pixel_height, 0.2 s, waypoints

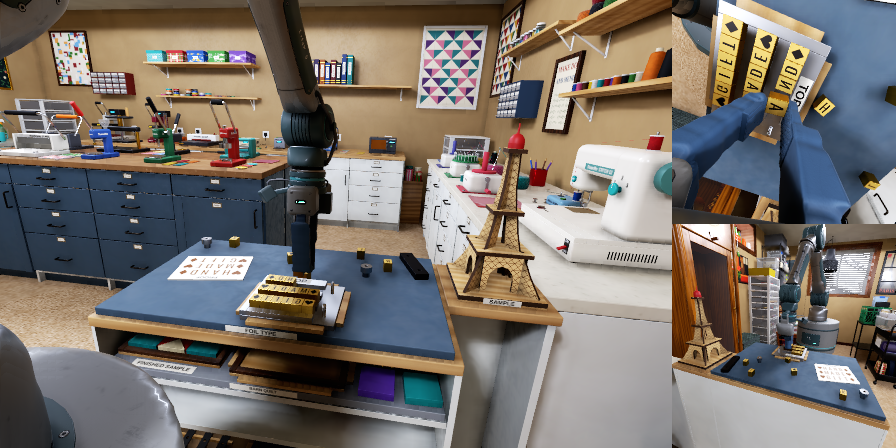R -49 263 592, -1 100 -10, 10 10 99, 21. Base. Camera 340, 1 30 96, 100 -3 0

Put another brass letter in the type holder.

R307264073500507500498 B500500500
